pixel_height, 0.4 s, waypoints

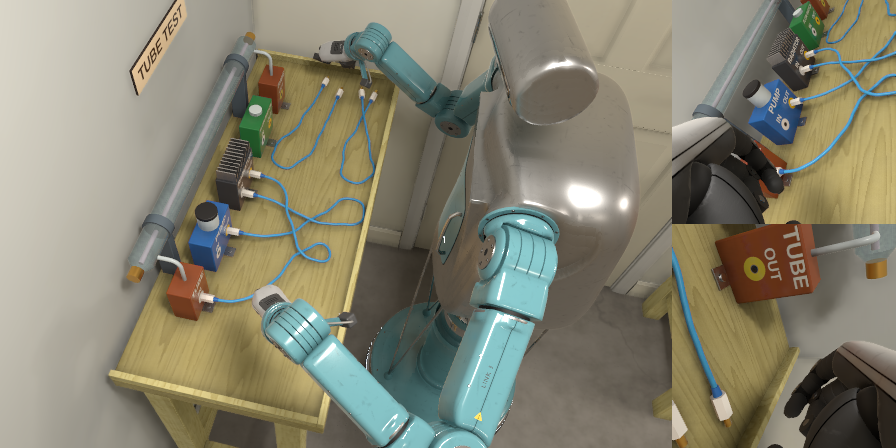R 55 1023 1250, 15 81 56, -97 0 26, 15, tips 17 26 107, 17 68 107, 6 44 74. L -56 932 441, 0 100 0, 52 0 -85, 15, tips 17 -26 107, 17 -69 107, 6 -43 74. Base. Camera 1108, 4 81 58, 100 -5 0

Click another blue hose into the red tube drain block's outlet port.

R325069051500499500501t500500500i500500500m500500500 Lt500501500i500500500m500500500 B500500500
